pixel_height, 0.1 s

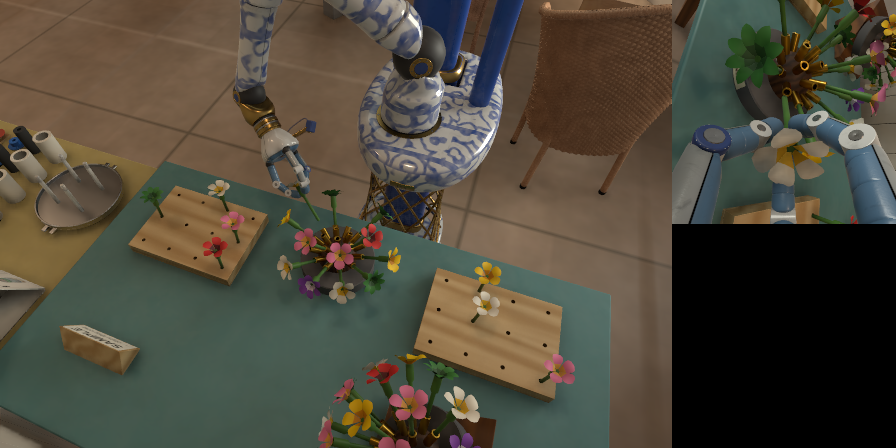R -89 742 643, 47 53 -70, -56 -43 -71, 8, tips 0 -9 144, 12 6 145, -12 6 145. Base. Camera 867, -1 81 59, 100 1 0

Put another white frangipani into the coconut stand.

R301189125499501500492t500501499i489499496m514498493 B500500500
